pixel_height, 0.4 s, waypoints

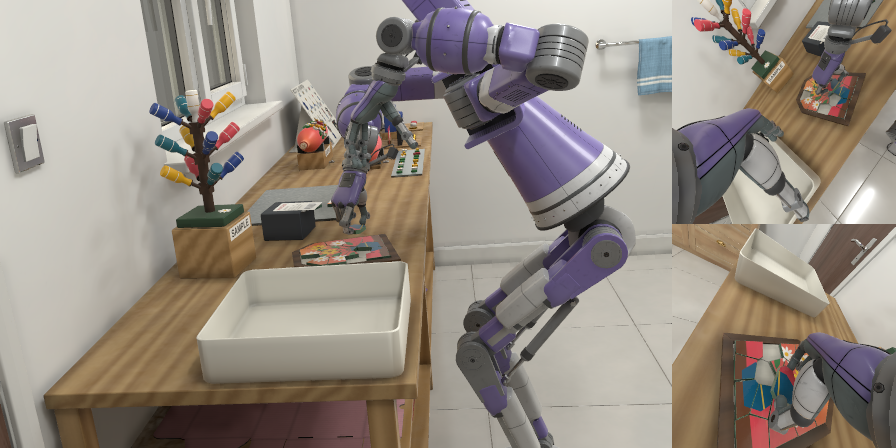R -3 500 1700, 5 99 9, -52 10 -85, 26, tips 16 19 107, 16 75 107, 6 45 63, -10 43 56. L 69 276 1454, 21 94 -25, 86 -30 -41, 96, tips 15 12 123, 21 -106 124, 4 -106 125, -12 -107 122. Base. Camera 560, -3 27 96, 99 11 0

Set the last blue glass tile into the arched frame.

R363244035499469500484t500510497i501490497m500499501r500500500 L385152285500500500500 B500500500
